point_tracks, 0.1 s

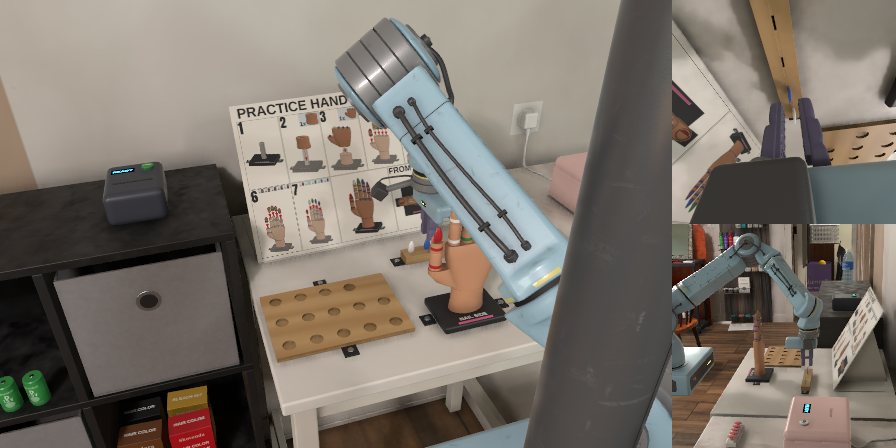R 171 8 1043, 3 86 52, 29 49 -82, 14. Base. Camera 608, -3 -86 -51
0: (429.8, 169.1, 0.981)
1: (422.4, 222.8, 1.057)
2: (430.1, 231.8, 1.029)
base: (0.000, 0.000, 0.000)

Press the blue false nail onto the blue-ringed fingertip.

0: (429.8, 169.2, 0.982)
1: (422.4, 222.9, 1.057)
2: (430.1, 231.9, 1.029)
